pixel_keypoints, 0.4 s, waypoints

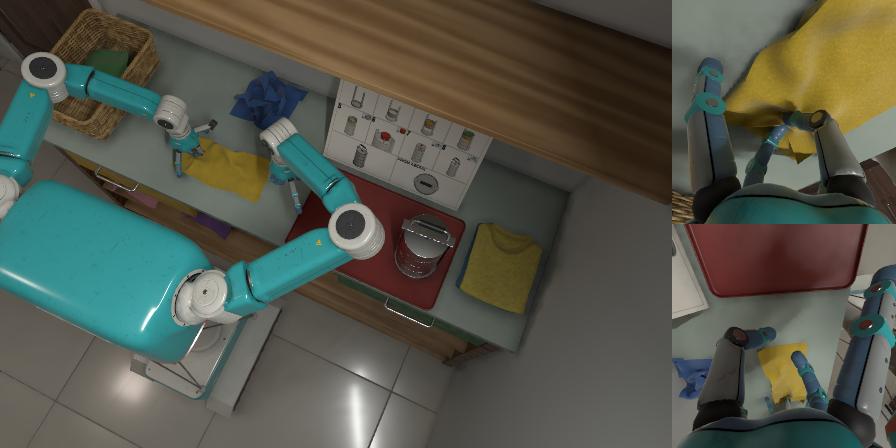R -119 -116 1301, 1 34 94, -96 26 -8, 29, tips 0 -21 123, 96 0 109, 0 21 123, -96 0 109. L -422 -209 1483, 0 35 94, 92 38 -14, 0, tips 0 8 121, 80 0 120, 0 -4 118, -78 0 121. Base. Camera 1330, 0 -34 -94

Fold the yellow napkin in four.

R449400501463428501445436500t500500500i500500500m500501500r499500500 L347363500362396500356392500t500479484i497500502m500525480r502500501 B500500500
